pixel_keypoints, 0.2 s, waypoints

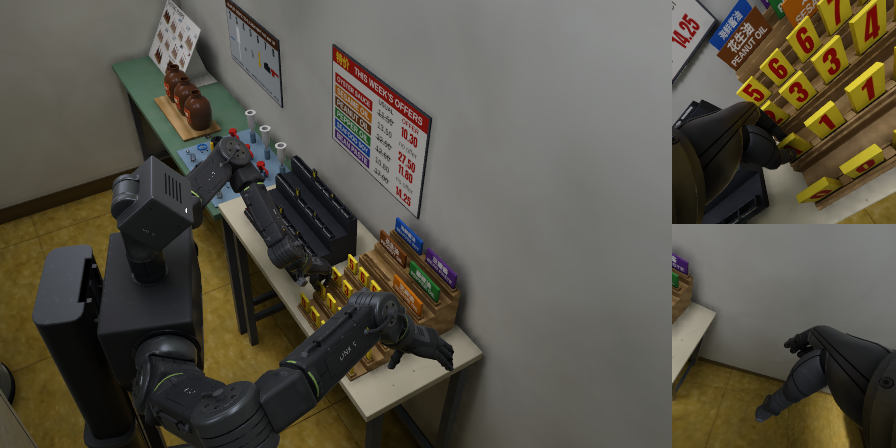R 152 254 1121, -1 74 67, 98 -12 14, 81, tips 13 -10 103, 18 89 104, 3 90 105, -11 90 102, -24 88 86. L -42 177 1693, -1 74 67, -86 34 -38, 0, tips 13 -31 104, 13 -48 105, 6 -36 61, -8 -34 54, -18 -33 49. Base. Camera 1344, 0 -74 -67

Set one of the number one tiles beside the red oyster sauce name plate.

R587641500 L484547499t501494499i501505499m500500498r500499498l500500499 B500500500
